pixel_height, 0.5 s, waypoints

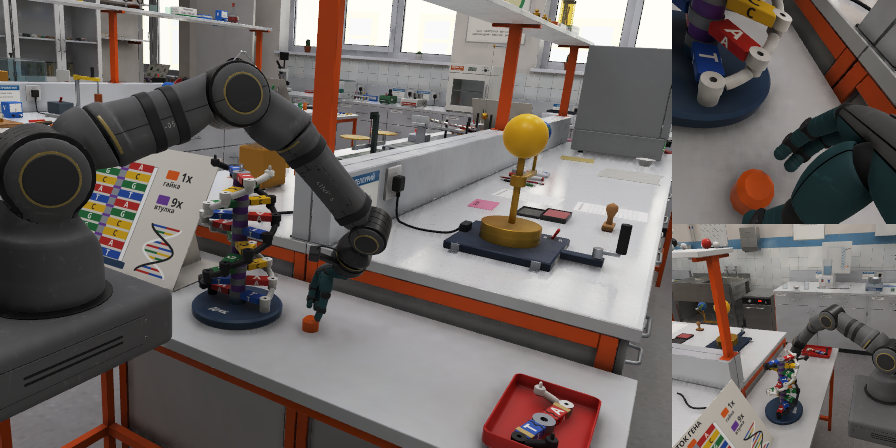R -6 446 991, -25 96 -10, -22 4 97, 45, tips 13 10 105, 17 68 105, 3 67 106. Base. Camera 487, 2 27 96, 100 -7 0

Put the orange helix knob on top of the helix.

R311318021500500500495t500502500i501498500m500499499 B500500500
